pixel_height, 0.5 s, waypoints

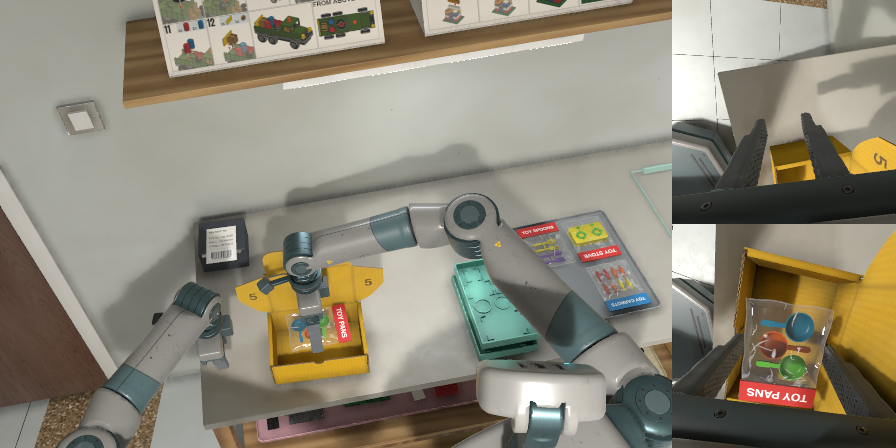R -150 1361 895, 0 100 0, -17 0 99, 99. L -344 1326 815, -4 98 20, -16 -21 97, 44. Base. Camera 1473, -6 75 66, 100 7 0

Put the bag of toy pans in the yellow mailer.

R312338055500500500494 L220352146 B500500500
